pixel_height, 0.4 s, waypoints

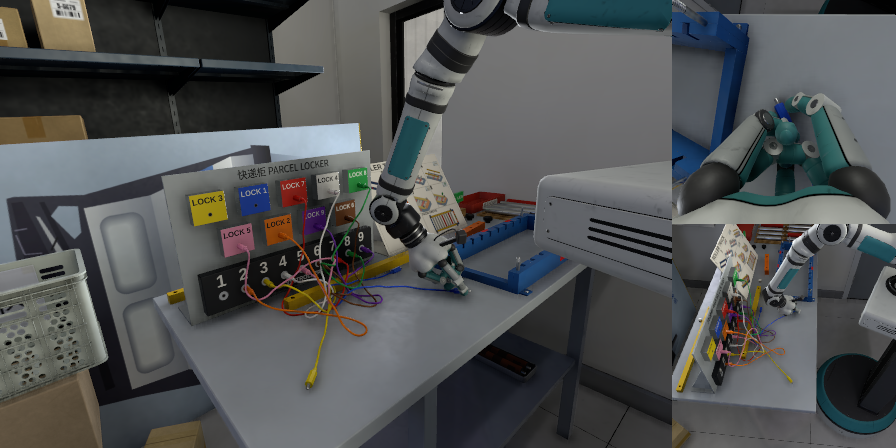R 256 371 728, 61 79 -8, -79 61 9, 25, tips 0 17 122, 15 -6 147, -15 -21 75, 13 -15 97, -16 -6 147. Base. Camera 386, -2 27 96, 100 7 0

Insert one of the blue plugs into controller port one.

R457289011497507478507t500511481i500501500m502503515r499498496l501500500 B500500500
